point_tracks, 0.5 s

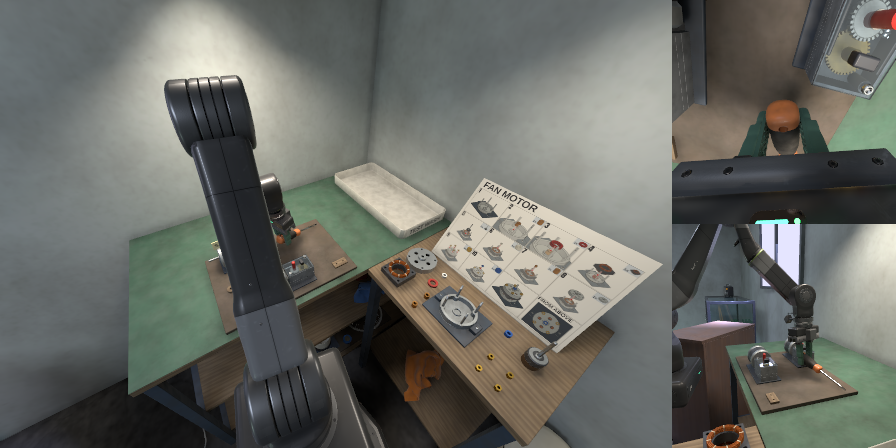R -184 53 878, 7 70 71, -79 -40 47, 32. Camera 1528, 0 -75 -66
0: (275.0, 213.3, 0.792)
1: (288.2, 241.1, 0.866)
2: (278.1, 234.8, 0.890)

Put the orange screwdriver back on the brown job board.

0: (277.8, 220.8, 0.818)
1: (284.8, 247.2, 0.892)
2: (280.9, 244.7, 0.901)
